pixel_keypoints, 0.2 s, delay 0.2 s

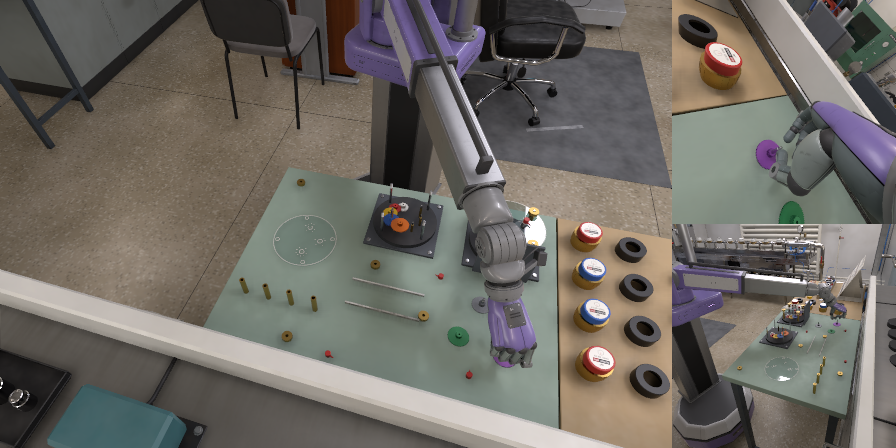R 332 242 842, 3 64 77, 23 75 -62, 0, tips 18 34 104, 18 62 104, 6 36 87, -9 31 78, -18 32 70. Base. Camera 852, -4 -63 -77

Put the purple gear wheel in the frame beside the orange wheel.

R684650520665686516668696520t500500500i500499500m500500500r500500499l500500500 B500500500
